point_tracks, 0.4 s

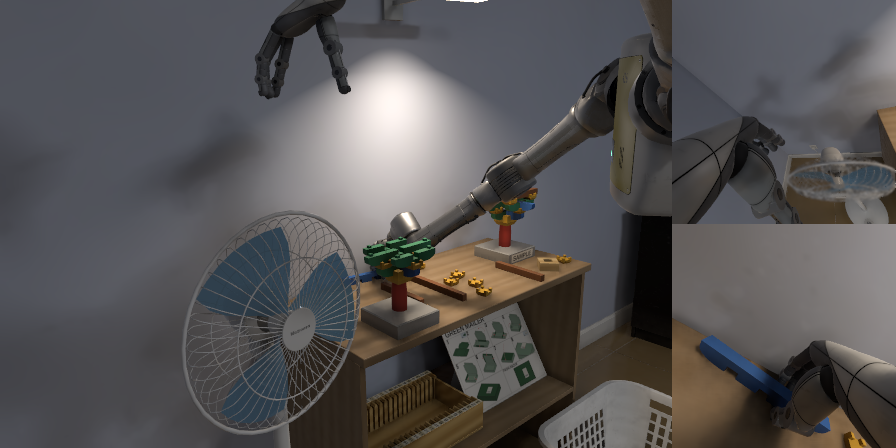R 147 163 1736, -1 93 38, -44 -34 83, 26, tips 15 30 134, 25 72 136, 7 71 135, -11 44 71. L -43 -210 799, 5 97 25, 94 4 -35, 104, tips 9 10 133, 25 -112 135, 6 -113 135, -11 -113 131. Base. Camera 629, -5 -97 -26
0: (380.6, 238.9, 1.691)
1: (382.5, 274.6, 1.717)
2: (375.5, 268.9, 1.756)
3: (0.015, 0.030, 0.134)
4: (0.025, 0.072, 0.136)
5: (0.007, 0.071, 0.135)
6: (-0.011, 0.044, 0.071)
10: (302.1, 2.1, 0.768)
11: (345.1, 84.1, 0.777)
12: (271.1, 87.9, 0.820)
13: (0.009, 0.010, 0.133)
14: (0.025, -0.112, 0.135)
15: (0.006, -0.113, 0.135)
16: (-0.011, -0.113, 0.131)
base: (0.000, 0.000, 0.000)

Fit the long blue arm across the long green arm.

0: (380.6, 238.8, 1.691)
1: (381.7, 274.0, 1.721)
2: (376.2, 269.4, 1.752)
3: (0.016, 0.034, 0.134)
4: (0.025, 0.066, 0.136)
5: (0.007, 0.067, 0.135)
10: (301.9, 2.2, 0.768)
11: (345.1, 84.1, 0.777)
12: (271.1, 87.9, 0.820)
